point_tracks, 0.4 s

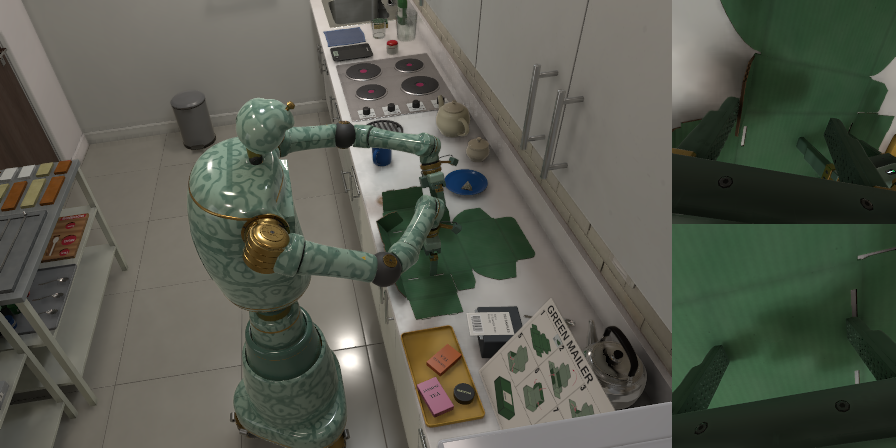R 296 112 1742, 9 75 66, 14 65 -75, 110. L 348 -59 1817, 25 94 24, 8 23 -97, 80. Base. Camera 1273, -8 -75 -66
0: (427.8, 230.4, 1.663)
1: (421.8, 244.3, 1.790)
2: (432.6, 272.3, 1.693)
10: (431.2, 171.1, 1.789)
11: (442.7, 208.4, 1.769)
12: (434.8, 202.5, 1.866)
base: (0.000, 0.000, 0.000)

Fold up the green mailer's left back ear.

0: (427.4, 233.8, 1.671)
1: (420.9, 247.4, 1.799)
2: (432.0, 275.4, 1.701)
10: (438.5, 189.8, 1.738)
11: (449.0, 228.9, 1.736)
12: (440.3, 218.2, 1.829)
